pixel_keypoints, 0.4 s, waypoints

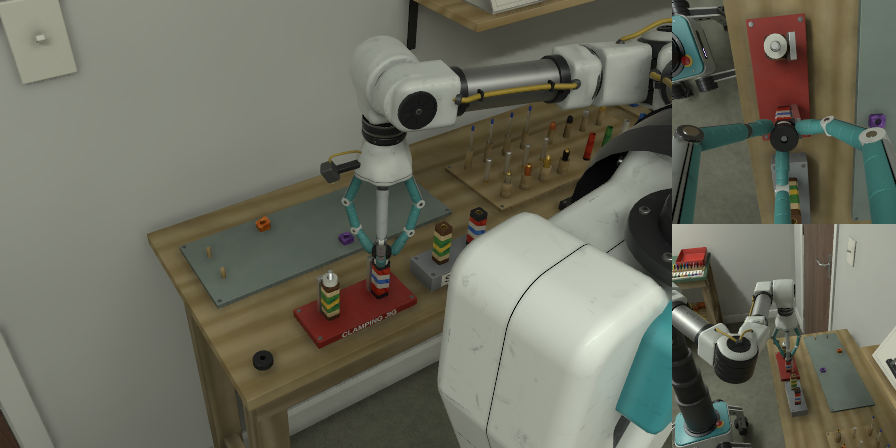R 68 42 1006, 2 79 62, 8 -62 78, 26, tips 0 -19 199, 16 11 199, -18 9 199. Camera 748, -1 -79 -62

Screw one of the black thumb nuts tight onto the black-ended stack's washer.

R548443500553556498538524502t500496500i503501500m496503500
